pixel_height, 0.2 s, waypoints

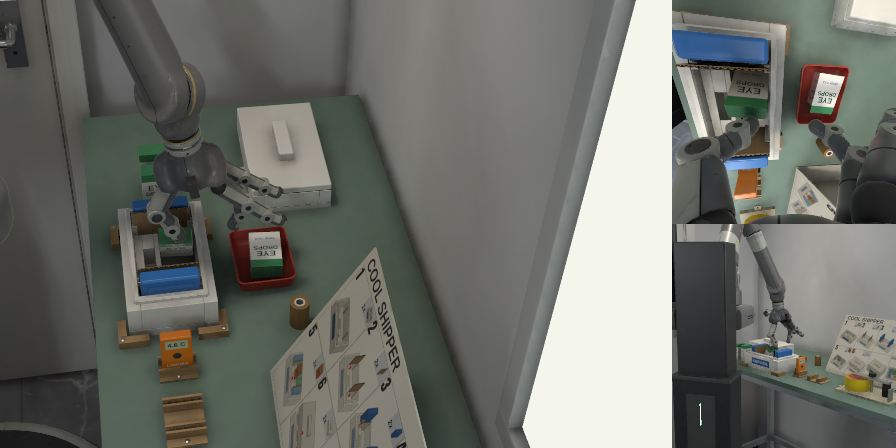R -157 1271 1323, 15 99 3, 97 -15 21, 67, tips 0 -46 175, 30 125 157, 0 45 178, -30 119 162. Base. Camera 1394, 3 69 72, 100 -4 0

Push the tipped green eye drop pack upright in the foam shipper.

R204219125501501500501t500499501i500499500m500500500r500506494 B500500500
